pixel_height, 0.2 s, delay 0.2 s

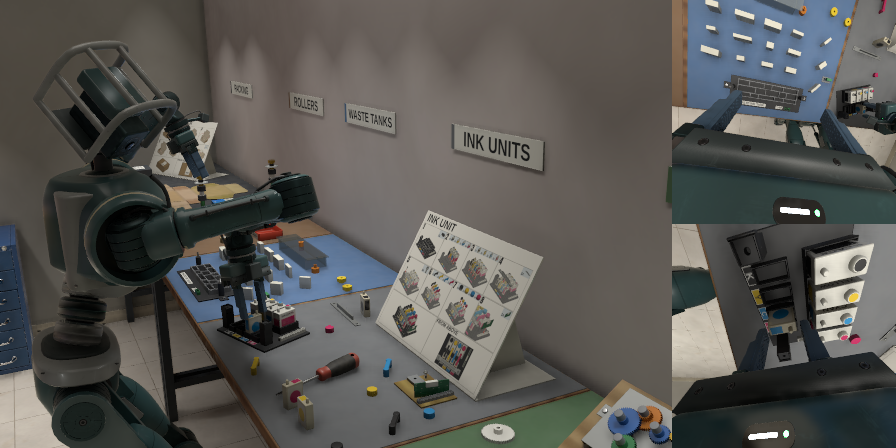R -218 634 1572, 14 98 -15, 71 0 70, 45. L -395 384 1979, 36 93 -1, 37 -16 -91, 110. Base. Camera 703, -1 27 96, 100 4 0

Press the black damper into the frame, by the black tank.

R280293094504472505500 L199172319 B500500500
